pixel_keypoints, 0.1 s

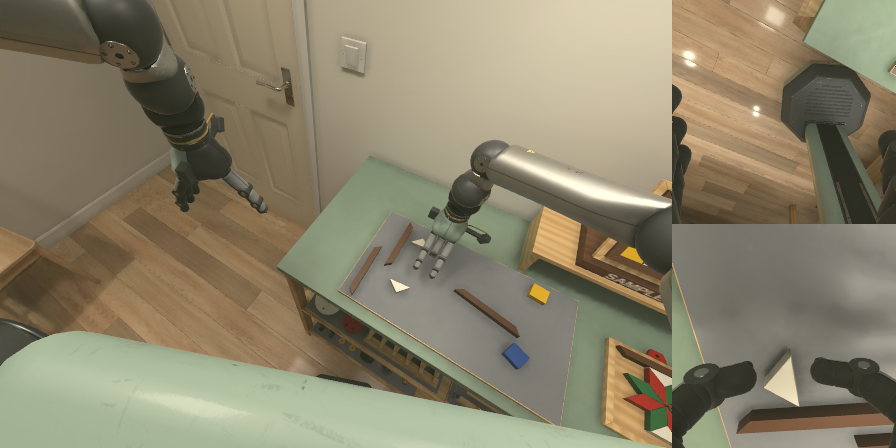R 290 61 780, -1 58 82, -55 68 -49, 33, tips 0 -26 129, 23 102 129, 0 24 131, -23 101 131. L -219 -44 532, 0 58 82, 99 14 -10, 126, tips 0 76 145, 23 -74 147, 0 -74 147, -23 -74 147. Base. Camera 731, 0 -58 -82

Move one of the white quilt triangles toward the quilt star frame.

R602483518593510516586530516t500501500i500500500m500500500r500502498 L363393500423472500353458500 B500500500
